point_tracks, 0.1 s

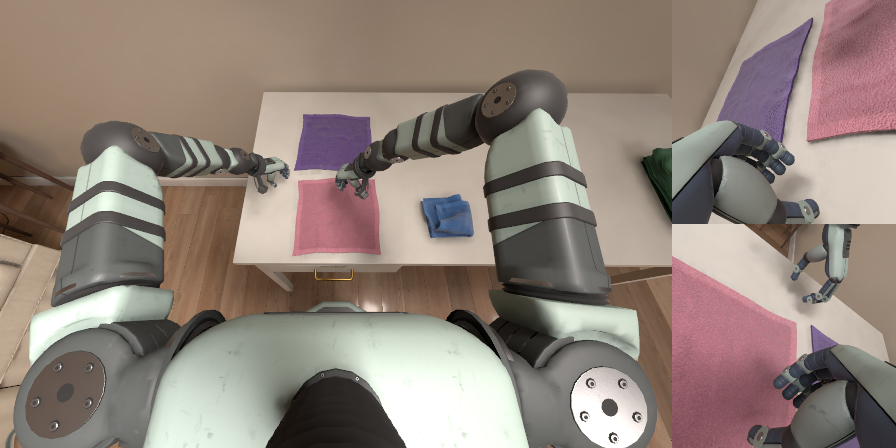R 42 -106 753, 15 48 87, -84 -41 37, 38, tips 13 14 104, 18 65 105, 3 64 105, -10 65 103. L -192 -150 827, -1 42 91, -67 67 -32, 36, tips 13 -16 104, 18 -64 105, 3 -65 105, -10 -65 102. Base. Head 0 66. Camera 1546, 0 -40 -91
0: (343.9, 162.3, 0.649)
1: (356.4, 192.4, 0.742)
2: (340.6, 185.8, 0.764)
3: (0.013, 0.014, 0.104)
4: (0.018, 0.065, 0.105)
5: (0.003, 0.064, 0.105)
6: (-0.010, 0.065, 0.103)
10: (271.1, 155.8, 0.718)
11: (272.9, 184.4, 0.818)
12: (285.1, 174.4, 0.836)
13: (0.013, -0.016, 0.104)
14: (0.018, -0.064, 0.105)
15: (0.003, -0.065, 0.105)
16: (-0.010, -0.065, 0.102)
base: (0.000, 0.000, 0.000)
head: (-0.001, 1.150)

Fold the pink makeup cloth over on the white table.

0: (349.9, 158.8, 0.659)
1: (359.6, 190.2, 0.751)
2: (345.3, 181.6, 0.775)
10: (276.2, 154.6, 0.719)
11: (277.5, 184.2, 0.817)
12: (288.8, 173.0, 0.838)
13: (0.013, -0.014, 0.104)
14: (0.018, -0.065, 0.105)
